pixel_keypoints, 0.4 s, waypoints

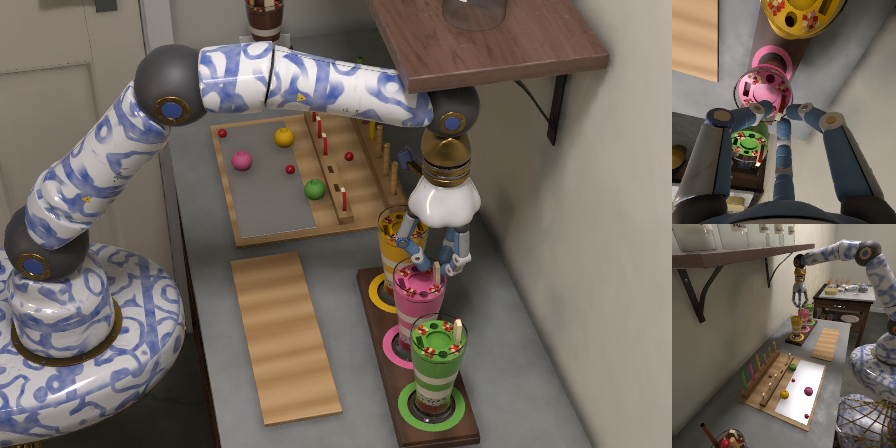R 142 50 1478, 3 76 65, 100 -3 0, 15, tips 0 -23 147, 10 6 146, -10 6 147. Base. Camera 2053, 0 -74 -67

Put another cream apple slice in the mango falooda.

R587443497590544500612538497t500500500i500500500m500500500 B500500500
